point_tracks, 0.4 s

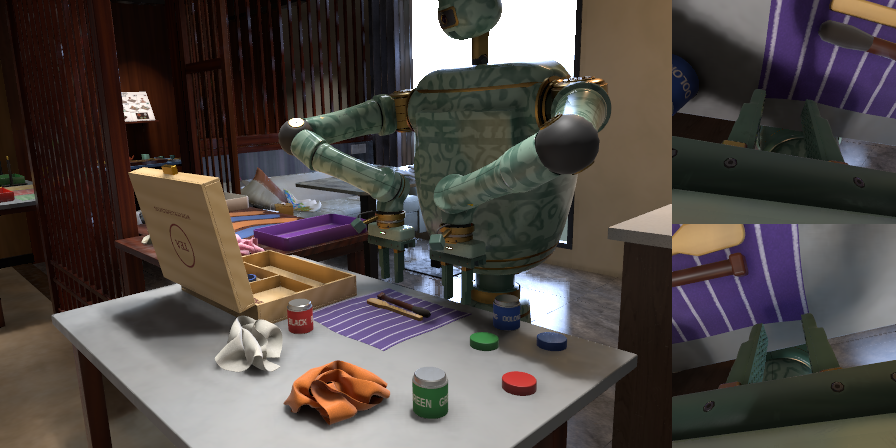R 132 120 1316, 5 98 21, -62 -13 77, 35. L 253 149 1169, 5 98 20, -62 -13 78, 36. Base. Camera 437, -5 -98 -21
0: (389.6, 224.3, 1.290)
1: (399.4, 276.6, 1.294)
2: (383.2, 271.8, 1.337)
10: (456.0, 238.4, 1.145)
11: (445.7, 291.3, 1.191)
12: (467.0, 297.5, 1.147)
base: (0.000, 0.000, 0.000)

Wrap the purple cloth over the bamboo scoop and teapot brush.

0: (390.5, 234.0, 1.295)
1: (400.6, 286.3, 1.297)
2: (383.6, 281.0, 1.343)
10: (455.2, 248.8, 1.151)
11: (445.1, 301.2, 1.196)
12: (466.2, 307.7, 1.152)
